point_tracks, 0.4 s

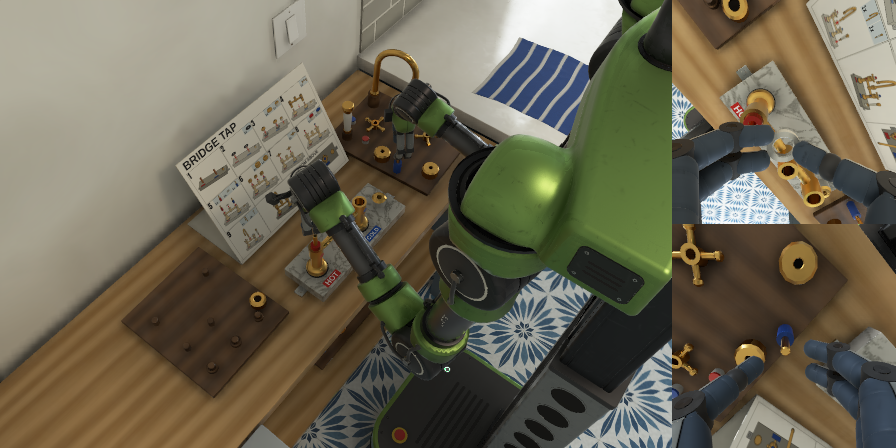R 161 -198 1529, 0 56 83, 16 82 -55, 35, tips 0 -26 145, 12 26 147, -12 26 146. L -61 -10 1309, -2 53 85, -23 -83 51, 15, tips 0 15 129, 12 -16 131, -12 -18 130. Base. Camera 1262, 0 -56 -83
0: (402.5, 111.5, 1.430)
1: (395.8, 137.2, 1.544)
2: (400.6, 153.4, 1.514)
3: (0.000, -0.026, 0.145)
4: (0.012, 0.026, 0.147)
5: (-0.012, 0.026, 0.146)
10: (305.9, 186.8, 1.207)
11: (305.3, 211.9, 1.318)
12: (308.7, 225.3, 1.300)
13: (0.000, 0.015, 0.129)
14: (0.012, -0.016, 0.131)
15: (-0.012, -0.018, 0.130)
base: (0.000, 0.000, 0.000)

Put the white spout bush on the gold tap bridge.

0: (402.6, 111.5, 1.430)
1: (395.8, 137.1, 1.545)
2: (400.6, 153.4, 1.514)
3: (0.000, -0.027, 0.145)
10: (337.9, 178.9, 1.236)
11: (336.6, 206.8, 1.344)
12: (338.1, 214.5, 1.333)
13: (0.000, 0.012, 0.127)
14: (0.012, -0.012, 0.129)
15: (-0.012, -0.014, 0.128)
